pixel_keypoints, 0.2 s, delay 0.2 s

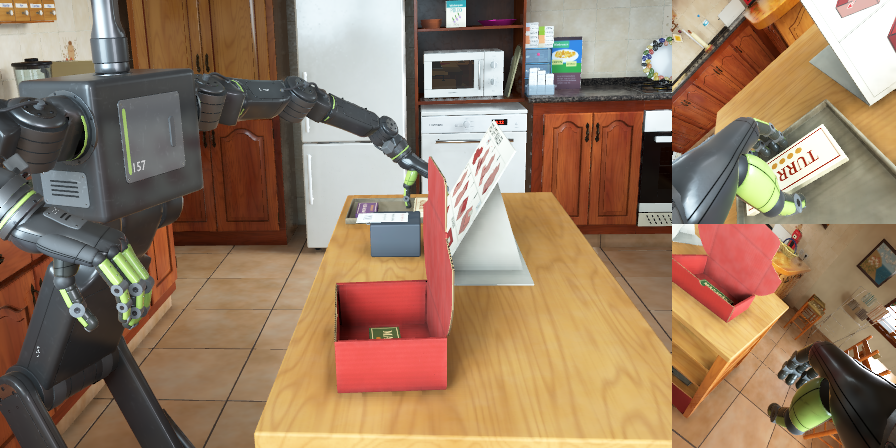R -250 101 839, 18 94 28, 98 -19 0, 34, tips 15 23 124, 20 72 126, 4 72 126, -13 72 121, -27 74 109. L 236 -56 2015, 5 96 26, -99 2 14, 67, tips 15 -6 124, 21 -87 126, 4 -88 125, -13 -88 122, -28 -90 109. Base. Camera 518, -4 -96 -27

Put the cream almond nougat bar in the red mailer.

R246482500251642500302626500t500500500i500500500m500500500l500500500 L586404500571469500601468501t500497500i500502500m500503500r500503500l501502500 B500500500
